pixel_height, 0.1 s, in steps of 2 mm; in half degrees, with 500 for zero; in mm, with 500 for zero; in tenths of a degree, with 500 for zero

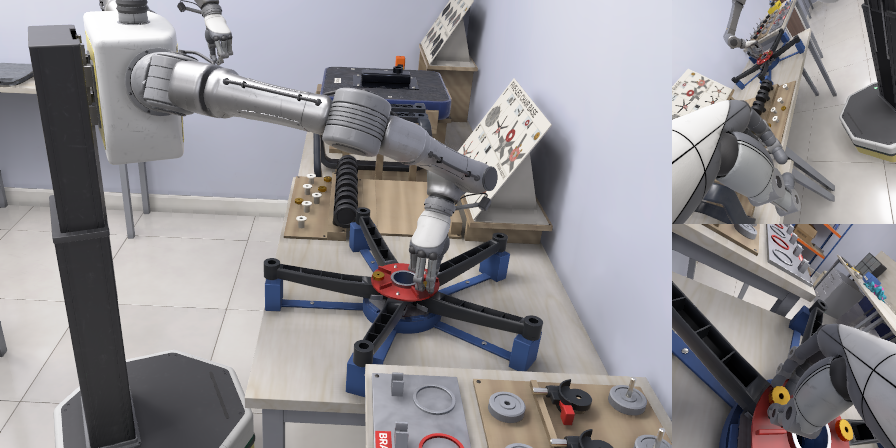R 224 744 1187, 0 100 0, -46 0 -89, 17, tips 16 33 134, 26 65 135, 7 67 135, -11 47 60. L -361 528 2119, 0 100 0, -54 0 84, 4, tips 17 -36 122, 19 -66 124, 7 -47 80, -11 -43 71. Base. Camera 1620, 2 46 89, 100 -4 0

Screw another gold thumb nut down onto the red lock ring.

R428282438500560500485t497512497i499494499m500494498r500500500 L216062546500500500499t500500500i500500500m500500500r500500500 B500500500
